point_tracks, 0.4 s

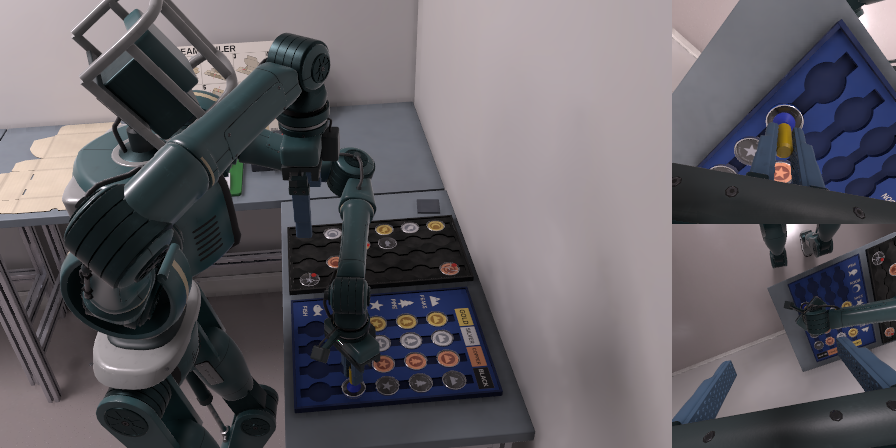R -38 -30 933, 4 79 61, 8 -61 79, 110. L 33 288 1277, 5 79 61, -59 -47 66, 15. Base. Camera 1059, -4 -79 -61
0: (302.6, 125.8, 0.861)
1: (302.6, 230.2, 0.882)
2: (313.2, 175.9, 0.985)
10: (350.2, 330.0, 1.204)
11: (346.8, 367.7, 1.289)
12: (357.8, 379.1, 1.266)
base: (0.000, 0.000, 0.000)

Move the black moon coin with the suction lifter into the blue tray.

0: (302.5, 125.8, 0.861)
1: (302.5, 230.2, 0.882)
2: (313.1, 175.9, 0.985)
10: (349.1, 325.5, 1.220)
11: (349.0, 370.4, 1.291)
12: (355.3, 376.3, 1.276)
